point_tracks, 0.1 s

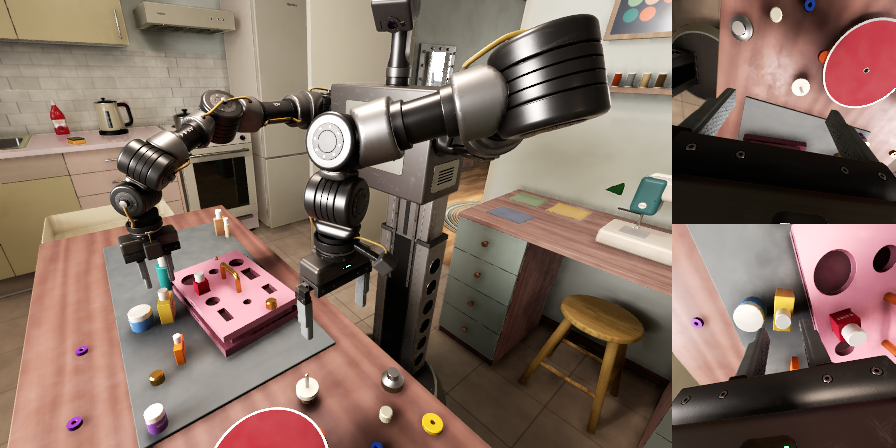R -416 129 760, -1 90 43, 79 -26 55, 38. L -1 152 547, -1 90 43, -75 28 -60, 110. Base. Camera 1413, 2 -90 -43
0: (146.5, 232.6, 0.708)
1: (145.1, 282.2, 0.744)
2: (172.0, 273.5, 0.776)
10: (335.5, 251.4, 0.495)
11: (303.7, 330.9, 0.508)
12: (361.4, 296.6, 0.586)
base: (0.000, 0.000, 0.000)

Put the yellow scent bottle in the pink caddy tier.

0: (147.5, 236.7, 0.712)
1: (145.6, 285.8, 0.748)
2: (172.4, 277.2, 0.780)
10: (335.6, 251.0, 0.496)
11: (303.9, 330.4, 0.508)
12: (361.4, 296.3, 0.586)
